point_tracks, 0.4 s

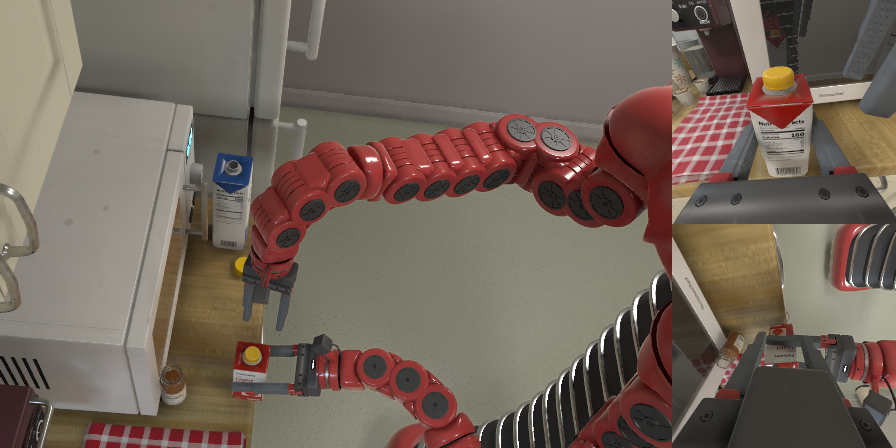R -123 162 1249, -16 72 68, 96 28 -7, 47. L -162 250 1255, -99 2 14, 7 -81 59, 54. Camera 1280, 14 -57 -81
0: (269.6, 270.3, 1.167)
1: (244.3, 311.9, 1.252)
2: (281.7, 323.1, 1.247)
10: (309.7, 368.8, 1.237)
11: (244.0, 348.7, 1.276)
12: (237.8, 388.3, 1.233)

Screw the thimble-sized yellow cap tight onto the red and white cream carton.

0: (276.0, 249.7, 1.218)
1: (249.7, 299.0, 1.288)
2: (287.2, 305.4, 1.290)
10: (308.9, 366.5, 1.240)
11: (243.2, 347.6, 1.278)
12: (237.4, 384.6, 1.237)
